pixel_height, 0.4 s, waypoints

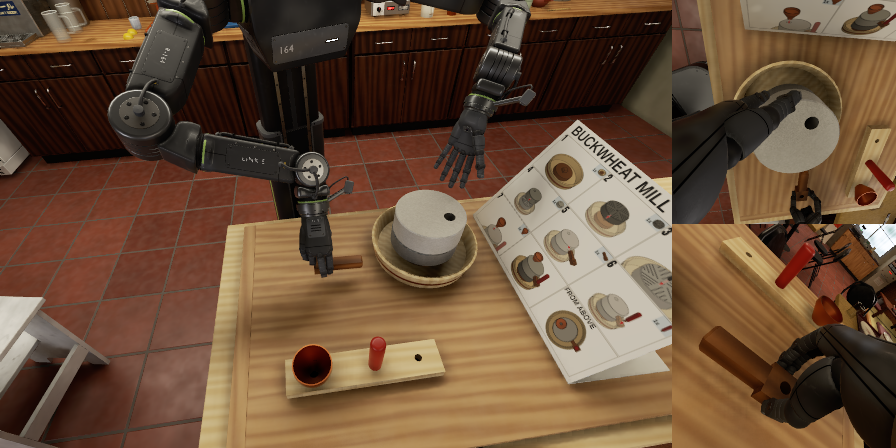R -36 564 419, 1 100 0, 11 0 -99, 28, tips 13 18 104, 19 59 105, 7 59 105, -8 33 50, -18 33 45. L 234 405 539, -58 28 -77, -16 -96 -22, 40, tips 58 -74 73, 29 -122 79, 5 -131 83, -19 -123 80, -41 -103 70. Base. Camera 633, -2 73 69, 100 2 0

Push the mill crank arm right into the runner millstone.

R342226101501523498485t504535485i498480494m498481492r500500499l500501498 L455166227500500500499t500500500i500499498m500499498r500500499l500500499 B500500500
